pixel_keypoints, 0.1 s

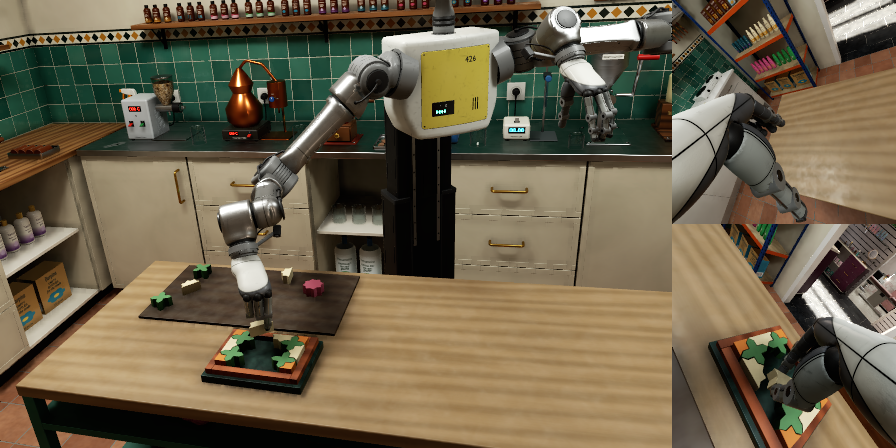R -156 213 1295, 8 91 41, 29 37 -88, 5, tips 16 35 134, 18 65 136, 7 48 68, -11 47 60. L 537 -211 1304, 7 91 40, -34 -36 87, 104, tips 9 10 133, 25 -112 135, 6 -113 135, -11 -113 131. Base. Camera 1631, -7 -91 -40

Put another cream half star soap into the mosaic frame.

R412587472420656471419664474t502518494i502483494m500499500r500500500 L745275500721348500759366500 B500500500
